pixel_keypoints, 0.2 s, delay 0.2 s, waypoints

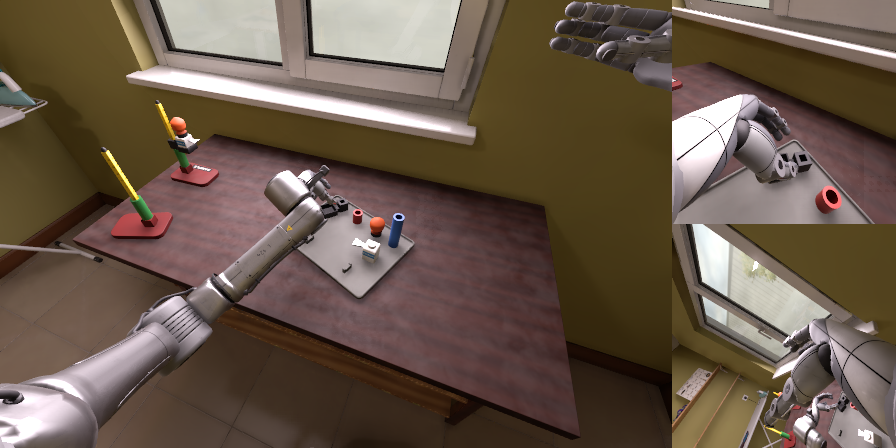R 282 -213 319, -97 -21 9, 21 -68 70, 104, tips 9 -10 133, 25 112 135, 7 113 135, -11 113 131. L -20 -86 842, 60 30 74, 44 64 -63, 45, tips 14 -20 134, 26 -81 136, 7 -81 135, -11 -43 71. Base. Camera 621, 0 -70 -72

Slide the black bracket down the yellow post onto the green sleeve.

R866234499780230499734193499 L469426508500461509493444503t500500500r500500500 B499499500
